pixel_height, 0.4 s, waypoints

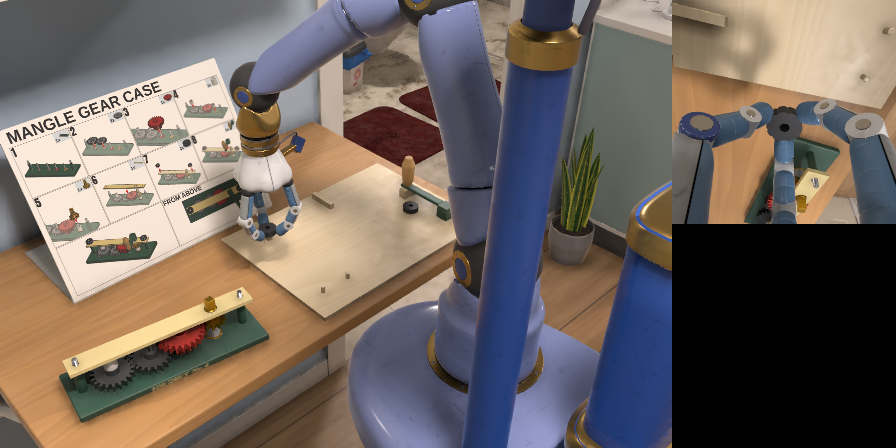R -123 738 1041, 1 100 0, 41 0 -91, 24, tips 0 -19 146, 17 10 146, -18 11 146. Base. Camera 843, -1 58 82, 100 1 0

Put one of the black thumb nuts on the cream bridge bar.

R198266105499462500485t500510496i487493494m513492493 B500500500
